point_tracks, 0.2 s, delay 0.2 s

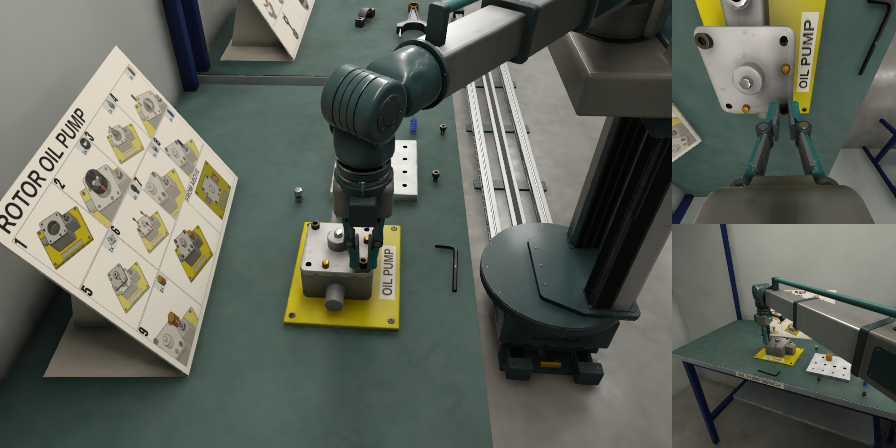R 37 42 739, 3 75 66, 100 2 -7, 11. Base. Camera 1477, -3 -74 -67
0: (362.5, 183.0, 0.660)
1: (351.0, 253.9, 0.740)
2: (373.8, 254.5, 0.738)
base: (0.000, 0.000, 0.000)

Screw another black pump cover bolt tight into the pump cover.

0: (362.2, 183.6, 0.661)
1: (359.3, 250.1, 0.747)
2: (365.5, 259.6, 0.733)
